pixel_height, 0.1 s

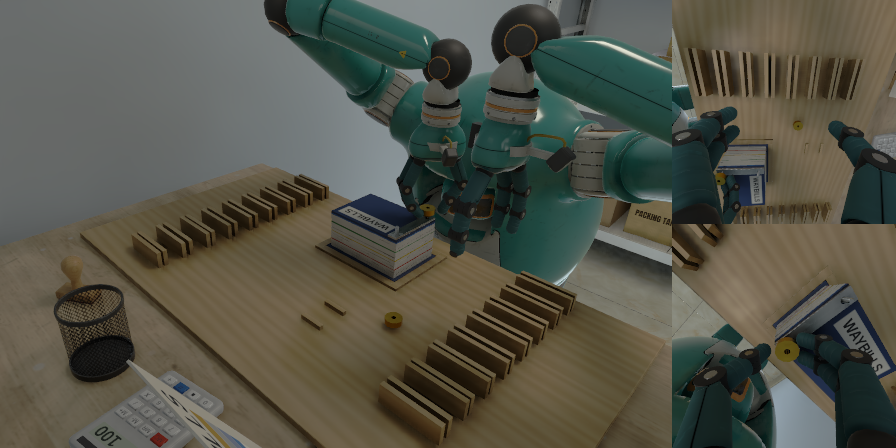R 167 395 796, 0 100 0, -99 0 -13, 28, tips 0 -23 145, 12 21 146, -12 22 146. L 196 327 590, -6 100 -6, -70 -9 -71, 101, tips 0 59 146, 12 -59 147, -12 -59 147. Base. Camera 512, 1 48 88, 100 -2 0

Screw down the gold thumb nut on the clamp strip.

R428205117500446500501t500499500i500500500m500500500 L446250149503500497486t500494500i500511500m500510500 B500500500
